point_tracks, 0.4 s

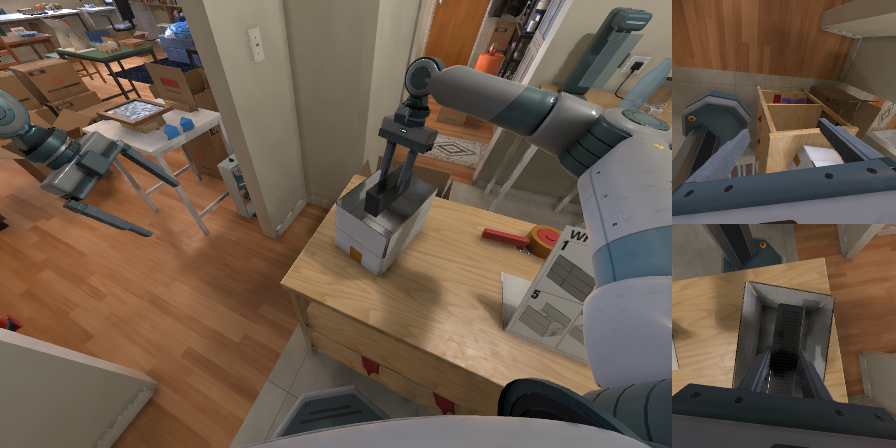R 152 -110 654, -14 77 63, -73 -51 46, 45. L -416 -42 552, 39 47 79, 13 -88 46, 128. Base. Head -8 48. Camera 643, 0 -67 -75
0: (403.2, 141.2, 0.579)
1: (399.3, 188.7, 0.639)
2: (379.9, 178.8, 0.669)
10: (97.3, 172.5, 0.457)
11: (172.3, 180.1, 0.586)
12: (142.1, 233.4, 0.518)
base: (0.000, 0.000, 0.000)
head: (-0.141, 0.839)

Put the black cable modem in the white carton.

0: (395.1, 177.6, 0.660)
1: (390.9, 215.9, 0.722)
2: (376.6, 207.5, 0.747)
10: (97.4, 172.5, 0.457)
11: (172.4, 180.1, 0.586)
12: (142.2, 233.4, 0.518)
head: (-0.138, 0.838)
